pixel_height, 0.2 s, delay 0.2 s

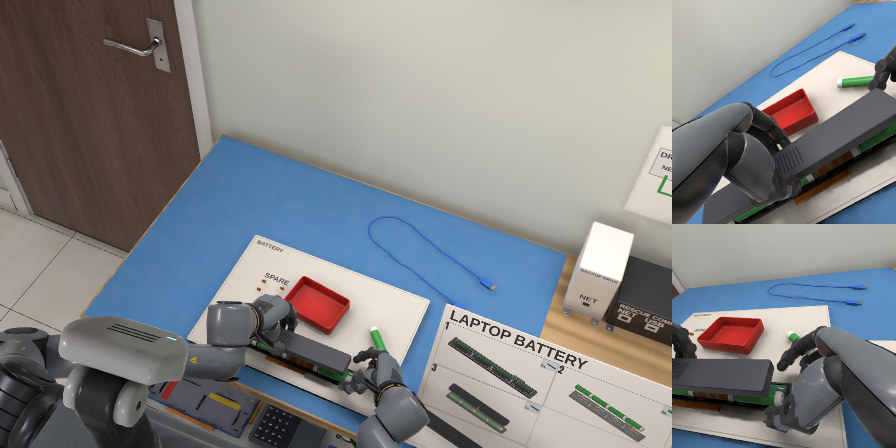R 55 1364 733, -63 72 29, 52 12 84, 30, tips 17 14 124, 26 78 125, 6 44 75, -13 40 66. L -88 1341 800, 10 99 -2, -41 3 -91, 34, tips 16 -22 124, 26 -72 124, 6 -72 124, -14 -42 57. Base. Camera 1409, 1 78 63, 100 -2 0

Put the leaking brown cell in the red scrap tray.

R347367059491506483499t500500500i500500500m500500500r500500500 L240315086524498492485t505461485i498521494m500521492r500501500 B500500500
